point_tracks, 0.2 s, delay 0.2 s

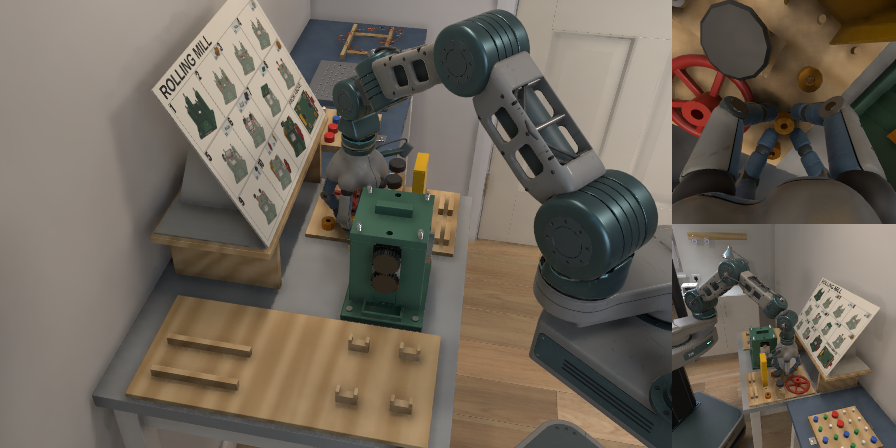R 37 -10 1321, -1 78 62, -40 56 -72, 29, tips 0 -24 157, 25 0 158, 0 24 158, -24 0 158. Base. Camera 849, 0 -77 -63
0: (356.3, 165.1, 1.247)
1: (359.2, 210.8, 1.339)
2: (349.4, 225.1, 1.304)
3: (0.000, -0.024, 0.157)
4: (0.025, 0.000, 0.158)
5: (0.000, 0.024, 0.158)
6: (-0.024, 0.000, 0.158)
base: (0.000, 0.000, 0.000)

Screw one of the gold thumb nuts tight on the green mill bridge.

0: (356.4, 165.4, 1.247)
1: (357.1, 214.2, 1.332)
2: (351.7, 222.2, 1.312)
3: (0.000, -0.018, 0.156)
4: (0.016, 0.000, 0.155)
5: (0.000, 0.015, 0.155)
6: (-0.015, 0.000, 0.155)
